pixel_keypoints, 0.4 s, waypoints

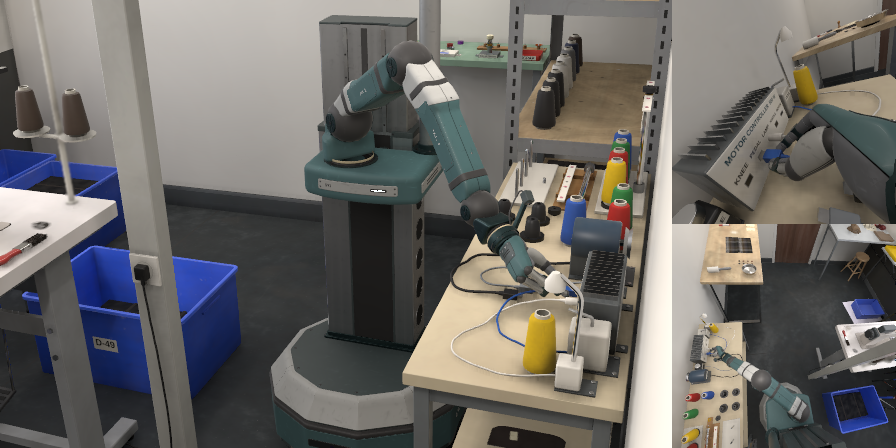R 427 122 1616, 84 54 -9, -38 45 -81, 5, tips 14 31 124, 16 57 126, 7 45 63. Base. Camera 1612, -4 -91 -41

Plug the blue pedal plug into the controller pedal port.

R675545498730592497729600500t503522492i504478491m500500500 B500500500
